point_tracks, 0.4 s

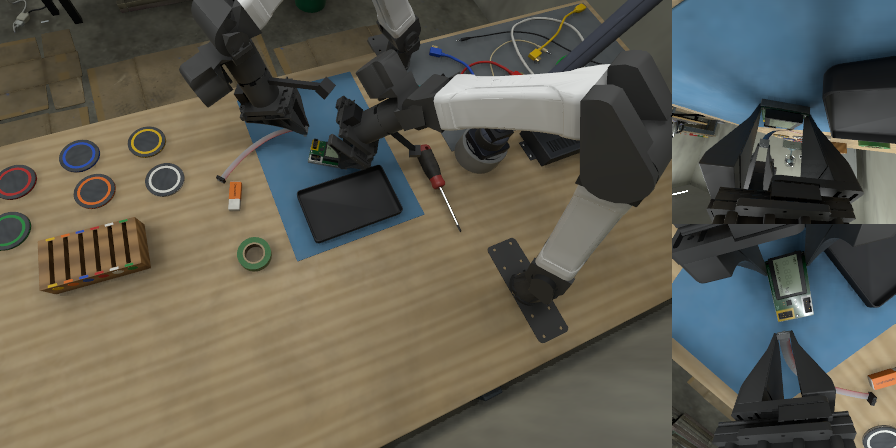R -65 -196 686, 26 40 88, -17 91 -37, 16. L 21 -148 722, -68 15 71, -17 92 -35, 54. Camera 1438, 8 -35 -93
0: (278.5, 80.1, 0.581)
1: (304.7, 118.7, 0.693)
2: (301.0, 133.1, 0.680)
10: (389.9, 134.9, 0.637)
11: (342.0, 168.6, 0.709)
12: (347.6, 139.1, 0.736)

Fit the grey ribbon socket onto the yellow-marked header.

0: (290.7, 92.7, 0.596)
1: (315.3, 128.7, 0.706)
2: (313.1, 139.3, 0.698)
10: (390.0, 134.9, 0.637)
11: (342.2, 167.7, 0.710)
12: (347.4, 140.0, 0.735)
